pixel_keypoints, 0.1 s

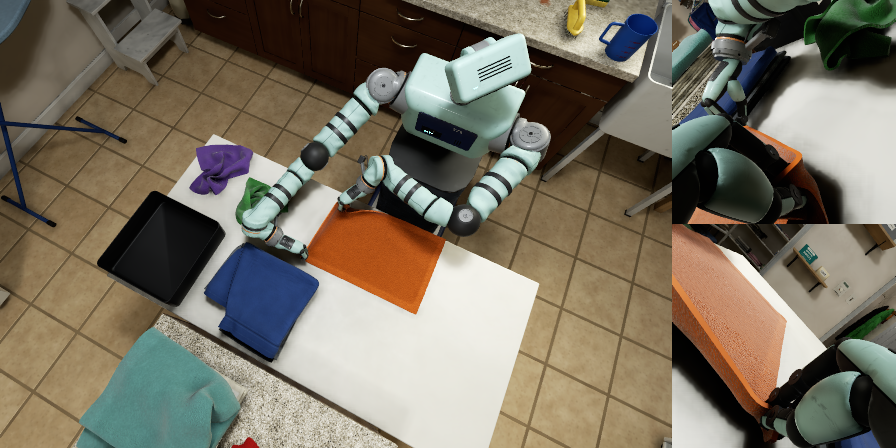R -103 104 1239, 32 51 80, 82 28 -51, 0, tips 14 37 104, 19 42 105, 4 35 104. L 25 -61 1284, -16 39 90, 78 -51 36, 0, tips 13 -34 104, 18 -42 105, 3 -42 106. Base. Camera 2014, 1 -37 -93

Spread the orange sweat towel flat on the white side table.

R453519499466544499470547499t504533479i495474484m501491494 L513445500509469500504474500t505464476i496526484m502514491 B500500500
